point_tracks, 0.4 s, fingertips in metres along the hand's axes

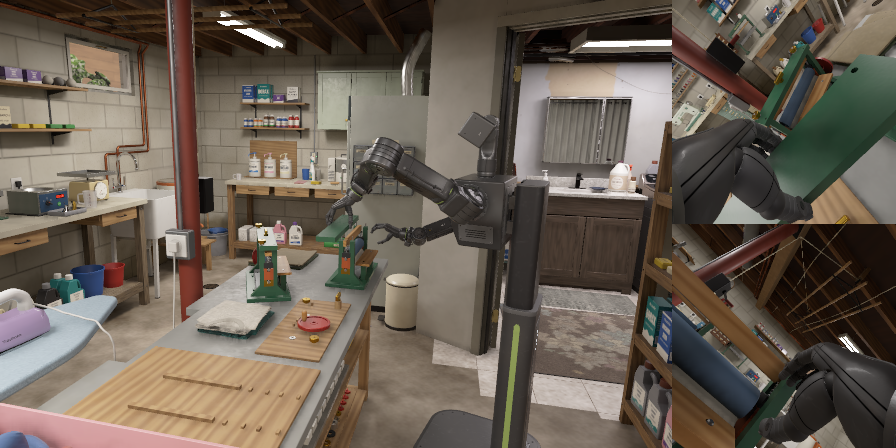R 189 60 2211, -81 47 36, -52 -85 -6, 47, tips 12 9 105, 18 69 105, 3 69 105, -11 70 102, -23 72 92. L 17 4 1749, -2 99 13, 95 6 -30, 62, tips 13 -3 105, 18 -77 106, 3 -77 106, -11 -77 102, -23 -72 93. Base. Camera 667, 2 -98 -20
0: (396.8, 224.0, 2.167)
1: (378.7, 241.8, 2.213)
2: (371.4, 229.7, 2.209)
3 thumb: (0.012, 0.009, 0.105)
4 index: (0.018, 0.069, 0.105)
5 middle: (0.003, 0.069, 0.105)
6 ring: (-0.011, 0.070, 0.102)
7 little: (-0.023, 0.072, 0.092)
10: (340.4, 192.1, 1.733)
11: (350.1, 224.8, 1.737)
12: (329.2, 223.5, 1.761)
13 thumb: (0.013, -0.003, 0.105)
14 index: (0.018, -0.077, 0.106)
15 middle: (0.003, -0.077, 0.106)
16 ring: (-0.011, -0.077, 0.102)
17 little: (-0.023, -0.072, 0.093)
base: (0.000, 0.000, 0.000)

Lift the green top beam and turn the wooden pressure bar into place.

0: (392.6, 228.4, 2.081)
1: (368.7, 240.7, 2.121)
2: (365.0, 226.6, 2.111)
5 middle: (0.004, 0.069, 0.105)
10: (340.4, 191.6, 1.733)
11: (348.2, 224.3, 1.739)
12: (331.1, 223.2, 1.758)
13 thumb: (0.014, -0.047, 0.094)
14 index: (0.017, -0.053, 0.104)
15 middle: (0.003, -0.062, 0.103)
16 ring: (-0.011, -0.069, 0.102)
17 little: (-0.023, -0.073, 0.092)
